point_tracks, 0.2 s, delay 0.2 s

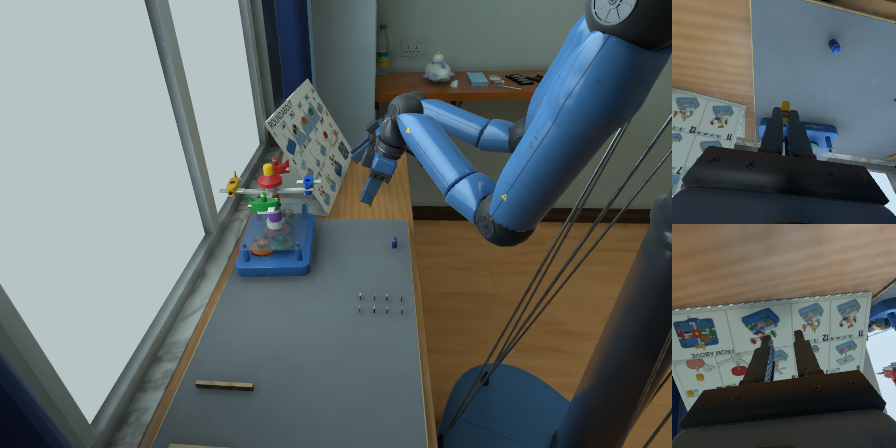R 61 -207 1272, -73 56 40, -3 56 -83, 30. L 76 -67 1022, -32 77 56, -9 56 -82, 11. Base. Camera 1502, -4 -83 -55
0: (386.0, 128.2, 1.224)
1: (355.0, 150.8, 1.292)
2: (355.3, 157.7, 1.251)
10: (385.7, 152.7, 0.955)
11: (366.0, 198.6, 1.010)
12: (366.5, 192.2, 1.035)
base: (0.000, 0.000, 0.000)

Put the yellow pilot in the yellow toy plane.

0: (386.0, 128.3, 1.224)
1: (355.0, 150.8, 1.292)
2: (355.2, 157.7, 1.251)
10: (351.9, 127.2, 0.934)
11: (333.8, 174.3, 0.992)
12: (334.6, 170.5, 1.009)
